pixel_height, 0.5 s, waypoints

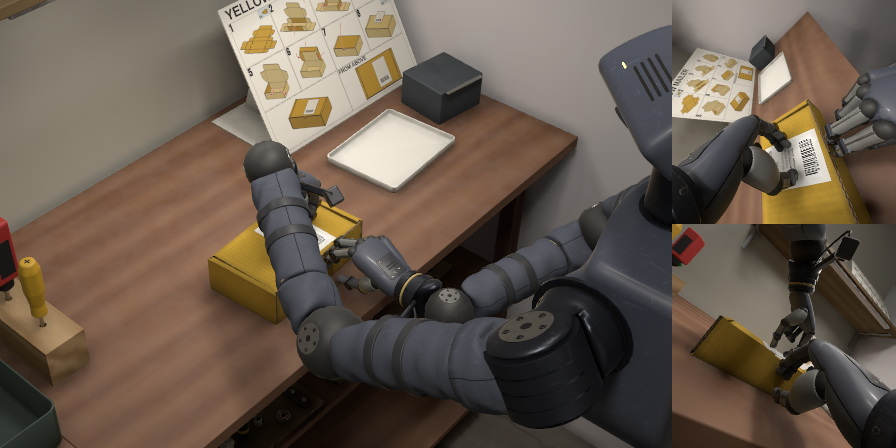R 13 1189 1295, -55 64 54, -46 -77 45, 18, tips 15 30 124, 23 63 125, 6 63 125, -10 40 66, -22 39 60. L -55 1145 1352, -11 99 3, -43 -2 -90, 34, tips 15 -22 124, 23 -70 125, 7 -72 126, -10 -40 66, -22 -39 60. Base. Camera 1227, 0 64 76, 100 -1 0

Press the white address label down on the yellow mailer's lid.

R337269038500500500501t500500500i500500500m501501500r500500500l501501500 L313240072493500491502t501500500i502496501m500499500r500500500l500500500 B500500500
